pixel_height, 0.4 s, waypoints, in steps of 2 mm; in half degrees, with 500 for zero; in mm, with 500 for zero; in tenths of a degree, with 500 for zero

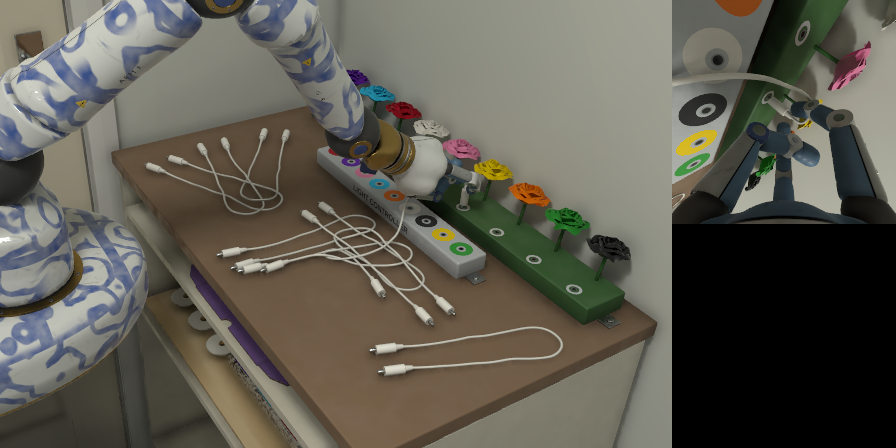R 213 665 1121, 69 58 43, 50 -81 31, 27, tips 0 28 102, 16 8 146, -15 8 146. Base. Camera 1585, 2 55 83, 100 -4 0

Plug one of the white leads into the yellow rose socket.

R459187460500500500484t500500500i485493494m514493494 B500500500
